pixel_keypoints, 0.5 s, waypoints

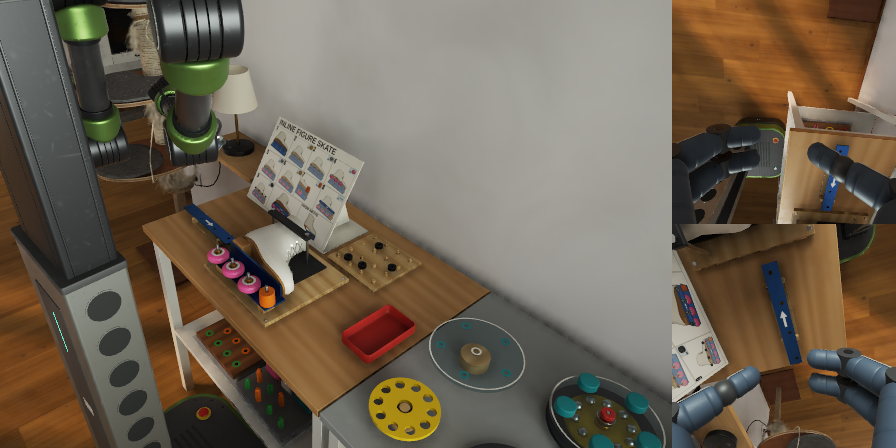R -390 -183 1518, -5 80 60, -85 28 -44, 39, tips 0 -28 130, 12 27 131, -12 28 131. L -710 -240 1584, -3 83 56, 75 -35 56, 38, tips 0 28 129, 12 -27 131, -12 -27 130. Base. Camera 960, 3 -83 -56

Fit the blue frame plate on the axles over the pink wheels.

R366413562379459559361468555t500500500i500500500m500500500 L268385546t500499500i500500500m500500500 B500500500
